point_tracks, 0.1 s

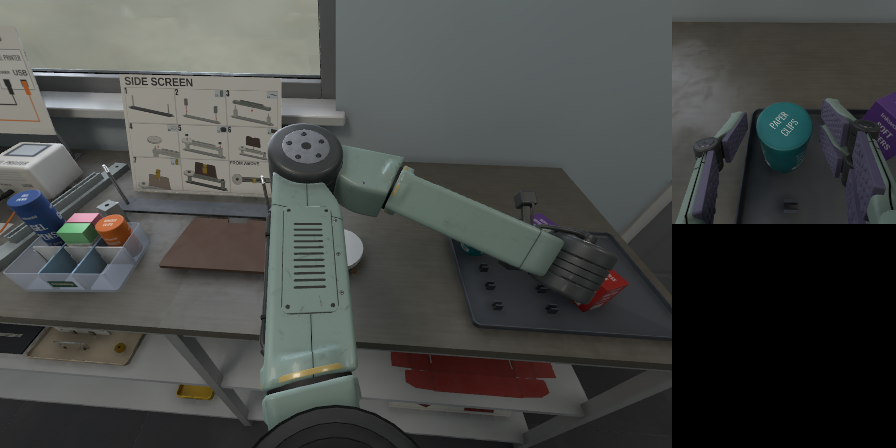R 310 4 609, 6 -20 98, 100 5 -5, 68. Base. Head 0 44. Camera 509, 0 -72 -69
0: (515.6, 240.2, 0.491)
1: (462.5, 224.1, 0.611)
2: (505.8, 226.1, 0.607)
base: (0.000, 0.000, 0.000)
head: (0.001, 0.766)

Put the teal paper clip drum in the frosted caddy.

0: (515.7, 240.0, 0.491)
1: (469.7, 224.3, 0.610)
2: (498.6, 225.7, 0.607)
